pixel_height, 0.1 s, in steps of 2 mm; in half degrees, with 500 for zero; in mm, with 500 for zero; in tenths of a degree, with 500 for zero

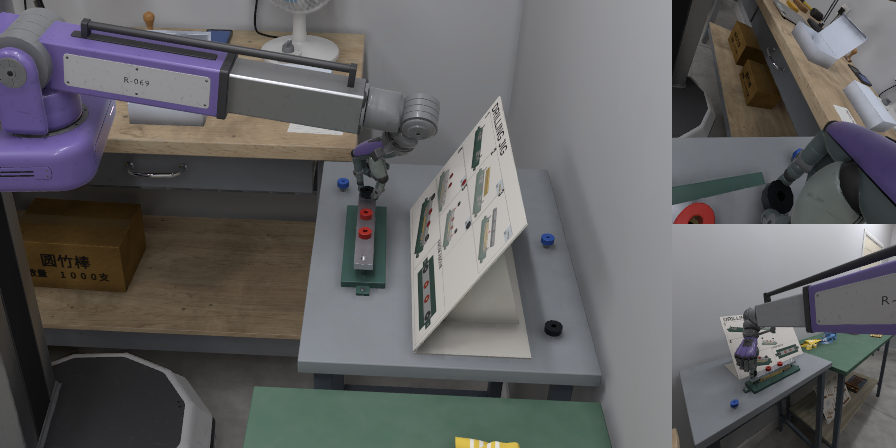R 72 938 1486, 0 100 -1, -66 0 75, 6, tips 15 29 121, 15 66 123, 6 35 83, -8 30 76, -17 31 67. Base. Camera 1844, 1 57 82, 100 -1 0

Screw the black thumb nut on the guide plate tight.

R367189453500558500494t502518494i503480495m501499496r500499496l501499496 B500500500
